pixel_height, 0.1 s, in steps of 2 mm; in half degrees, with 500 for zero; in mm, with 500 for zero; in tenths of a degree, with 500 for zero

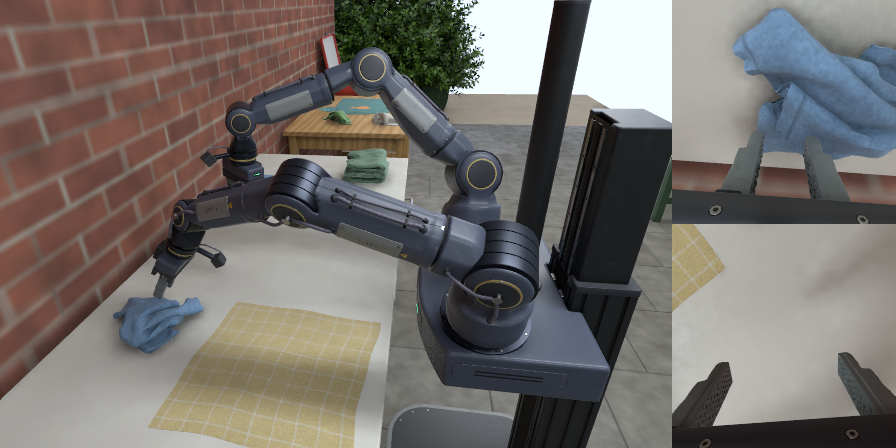R -242 457 993, -9 100 2, -71 -7 71, 90. L -417 584 836, -50 86 8, -17 -1 -98, 34. Base. Camera 1457, -1 46 89, 100 3 0

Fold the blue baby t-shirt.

R244206500 L162289432500500500500 B500500500
